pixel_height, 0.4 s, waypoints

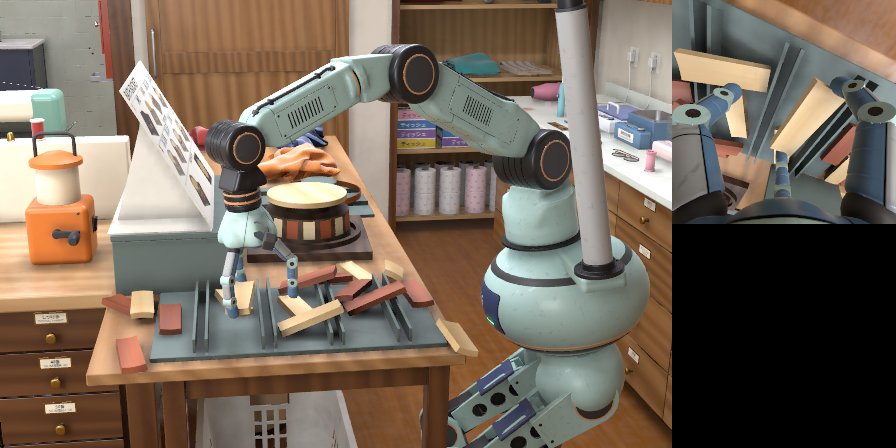R -133 552 1381, 10 99 3, -99 10 3, 115, tips 0 -61 149, 60 29 148, -62 31 148. Base. Camera 633, 0 30 95, 100 0 0

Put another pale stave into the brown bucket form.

R253284093512561498486t500500500i487498501m514497502 B500500500
